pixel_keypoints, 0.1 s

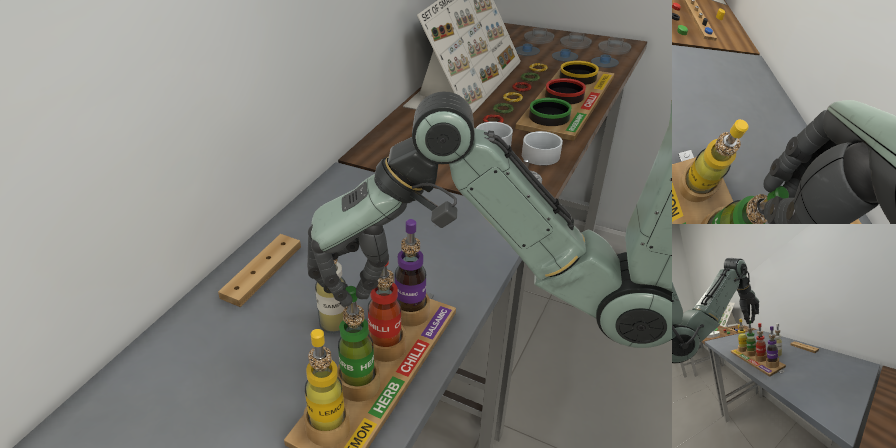R 19 89 881, 6 80 59, -100 6 2, 6, tips 20 40 148, 31 62 150, 9 67 150, -13 52 67. Base. Camera 810, -6 -80 -59

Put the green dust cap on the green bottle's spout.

R508493502520598502505598502t502513496i498494498m499493497r500499501 B500500500
